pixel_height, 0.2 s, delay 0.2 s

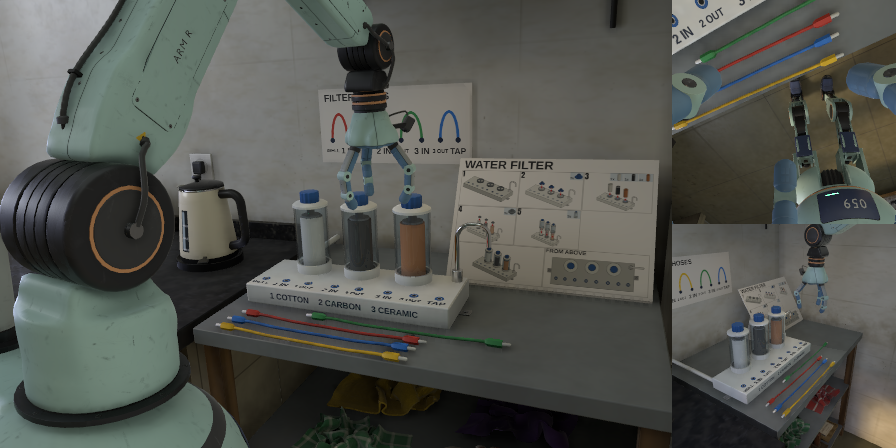R 55 223 982, 2 100 1, 14 1 -99, 87, tips 0 -52 146, 45 25 146, -44 27 146. Base. Camera 495, -2 27 96, 100 6 0

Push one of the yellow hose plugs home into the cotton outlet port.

R362203257501495503477t500512500i489494500m510493500 B500500500
